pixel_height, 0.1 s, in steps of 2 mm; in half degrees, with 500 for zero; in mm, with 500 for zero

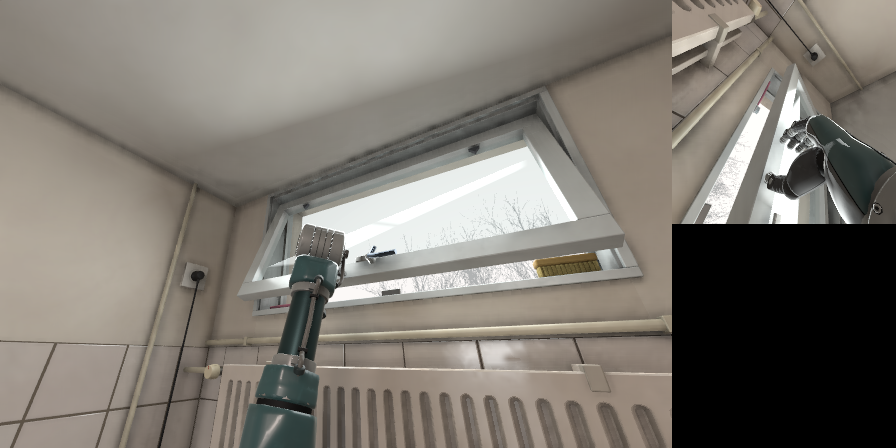R -13 -184 628, 52 -14 84, -85 -13 51, 49, tips 21 16 124, 21 81 126, 4 79 125, -13 80 122, -28 83 110. Camera 1747, 0 -44 90, 100 0 0

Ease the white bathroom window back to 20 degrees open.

R324268965500500501536t504474499i500515500m500517500r500517500l501514497
